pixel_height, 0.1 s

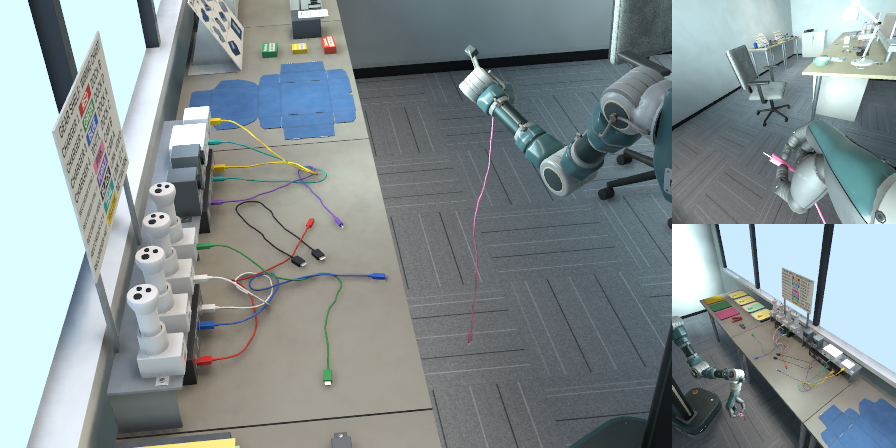R 367 988 1975, -18 73 66, 96 0 26, 1, tips 18 34 106, 20 55 108, 6 45 63, -10 43 55, -22 42 51. Base. Camera 1168, -3 57 82, 100 5 0

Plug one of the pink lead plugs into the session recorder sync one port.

R489102180500500500499t501508496i501492495m500500500r500501500l500500500 B500500500
